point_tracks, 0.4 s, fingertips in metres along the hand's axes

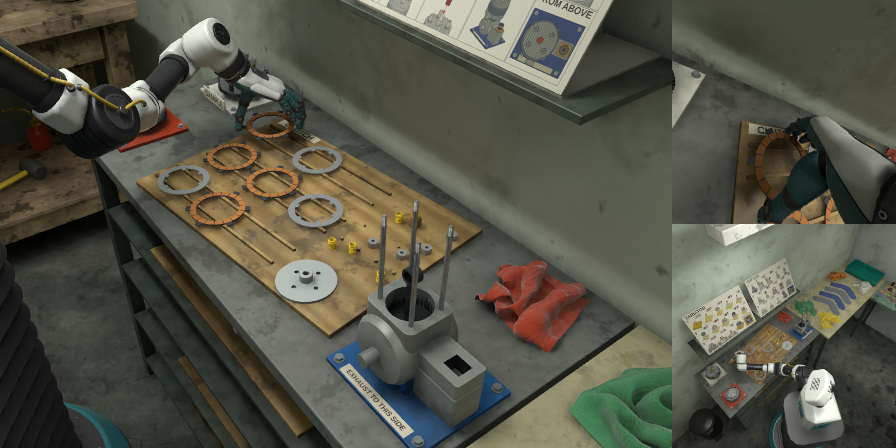R -142 -213 1432, 0 79 61, 97 -16 20, 96, tips 15 -15 121, 21 107 122, 4 114 122, -12 107 121, -28 101 104. Base. Camera 759, 0 -79 -61
0: (263.6, 68.5, 1.358)
1: (239.9, 125.2, 1.420)
2: (294.5, 118.1, 1.444)
3 thumb: (0.015, -0.015, 0.121)
4 index: (0.021, 0.107, 0.122)
5 middle: (0.004, 0.114, 0.122)
6 ring: (-0.012, 0.107, 0.121)
7 little: (-0.028, 0.101, 0.104)
base: (0.000, 0.000, 0.000)

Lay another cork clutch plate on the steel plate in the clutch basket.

0: (263.7, 66.1, 1.355)
1: (239.8, 123.0, 1.417)
2: (294.5, 115.9, 1.441)
3 thumb: (0.014, -0.014, 0.122)
4 index: (0.021, 0.109, 0.122)
5 middle: (0.004, 0.111, 0.123)
6 ring: (-0.012, 0.106, 0.122)
7 little: (-0.029, 0.104, 0.102)
